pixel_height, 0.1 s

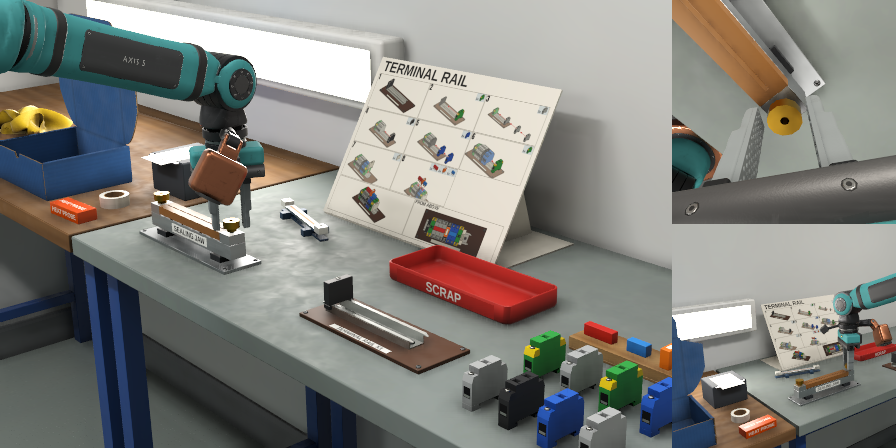R -184 559 1679, 0 100 0, 98 0 21, 36. Camera 635, -1 32 95, 100 3 0

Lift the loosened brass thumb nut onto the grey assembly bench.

R230219076500510500500
